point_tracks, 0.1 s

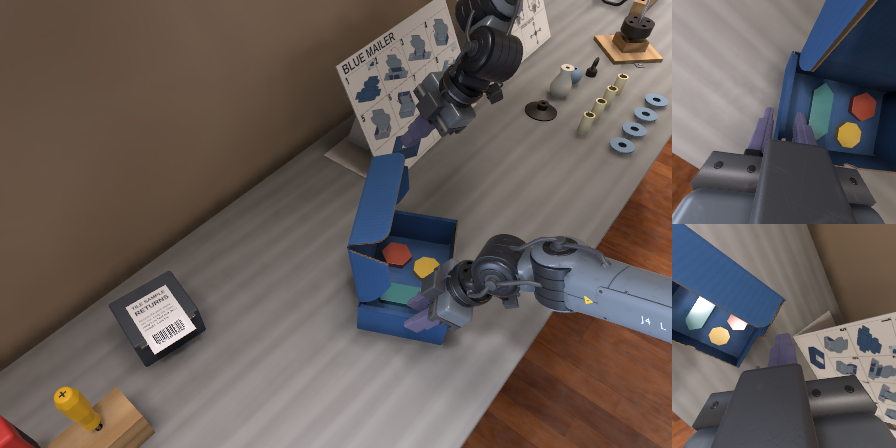R 134 -153 906, -46 46 76, -46 -85 25, 0. L 136 154 862, -46 46 76, 22 -77 60, 30. Base. Camera 1625, -1 -66 -75
0: (452.6, 93.1, 0.815)
1: (412.9, 141.9, 0.904)
2: (407.4, 132.8, 0.909)
10: (460.7, 287.7, 0.771)
11: (417.0, 300.6, 0.877)
12: (413.3, 326.6, 0.847)
base: (0.000, 0.000, 0.000)

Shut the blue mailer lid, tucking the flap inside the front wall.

0: (436.0, 77.4, 0.828)
1: (400.7, 130.9, 0.913)
2: (396.8, 122.5, 0.921)
10: (457.5, 286.3, 0.728)
11: (413.8, 306.3, 0.829)
12: (412.3, 317.6, 0.818)
